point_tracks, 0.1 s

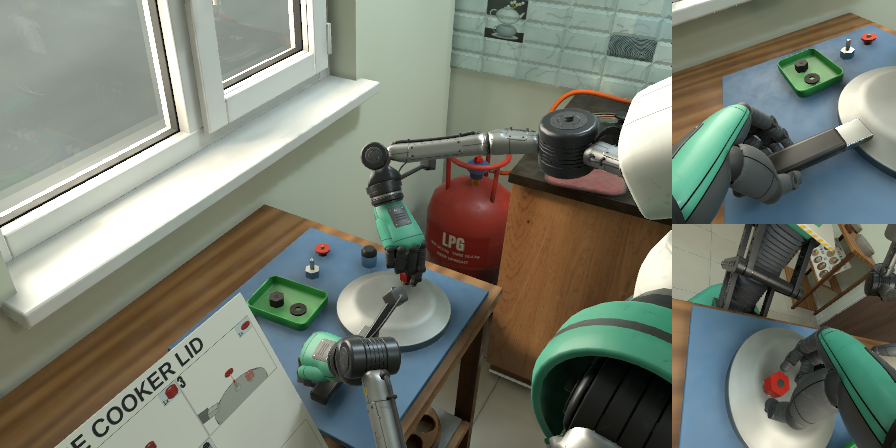R 132 89 1195, 1 83 55, 41 50 -77, 23, tips 15 20 125, 15 73 125, 6 43 74, -10 40 66, -22 39 59. L 5 233 1035, 22 55 81, 84 32 -44, 26, tips 16 -25 124, 22 -66 125, 4 -66 125, -12 -65 122, -28 -65 109. Base. Camera 819, -3 -83 -56
0: (408.9, 216.8, 1.129)
1: (400.2, 264.6, 1.211)
2: (411.5, 277.3, 1.179)
3: (0.015, 0.020, 0.125)
4: (0.015, 0.073, 0.125)
5: (0.006, 0.043, 0.074)
6: (-0.010, 0.040, 0.066)
7: (-0.022, 0.039, 0.059)
10: (321.0, 337.6, 0.938)
11: (350.5, 373.4, 1.025)
12: (326.5, 361.5, 1.045)
13: (0.016, -0.025, 0.124)
14: (0.022, -0.066, 0.125)
15: (0.004, -0.066, 0.125)
16: (-0.012, -0.065, 0.122)
17: (-0.028, -0.065, 0.109)
base: (0.000, 0.000, 0.000)

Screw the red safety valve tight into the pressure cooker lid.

0: (408.0, 216.6, 1.128)
1: (396.1, 266.1, 1.206)
2: (415.1, 274.2, 1.185)
3: (0.015, 0.022, 0.125)
4: (0.015, 0.071, 0.125)
5: (0.006, 0.043, 0.073)
7: (-0.021, 0.040, 0.059)
10: (320.8, 337.9, 0.938)
11: (346.3, 371.7, 1.028)
12: (330.2, 363.7, 1.042)
13: (0.015, -0.057, 0.112)
14: (0.020, -0.049, 0.120)
15: (0.004, -0.058, 0.122)
16: (-0.012, -0.061, 0.120)
17: (-0.027, -0.064, 0.109)
